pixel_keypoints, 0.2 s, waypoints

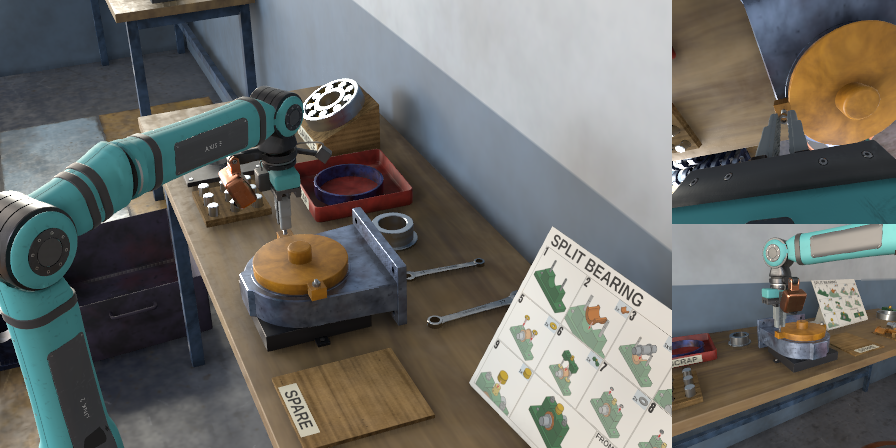R -99 -7 1829, 4 86 50, 33 46 -82, 12. Camera 1054, -5 -86 -50

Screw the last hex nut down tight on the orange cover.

R443410500446490498449498503
